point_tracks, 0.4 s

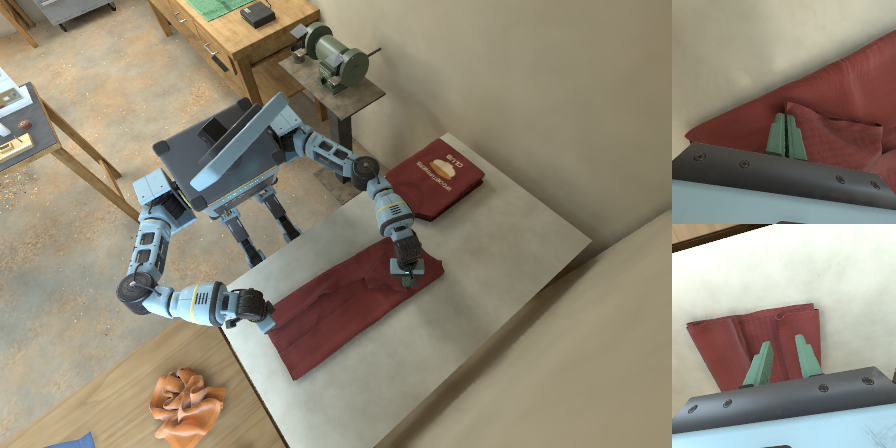R -227 325 1111, 7 48 87, -62 -67 42, 32. L 256 213 1206, 14 66 74, -98 0 18, 2. Base. Camera 1215, -7 -48 -88
0: (257.2, 311.3, 1.006)
1: (271.4, 326.4, 1.100)
2: (263.0, 314.1, 1.122)
10: (406.0, 263.0, 1.117)
11: (402.3, 281.6, 1.208)
12: (408.5, 281.8, 1.204)
base: (0.000, 0.000, 0.000)

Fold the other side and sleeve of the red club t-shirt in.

0: (257.3, 311.3, 1.006)
1: (271.4, 326.4, 1.100)
2: (263.0, 314.1, 1.122)
10: (405.7, 263.2, 1.119)
11: (402.5, 281.9, 1.209)
12: (408.1, 282.2, 1.205)
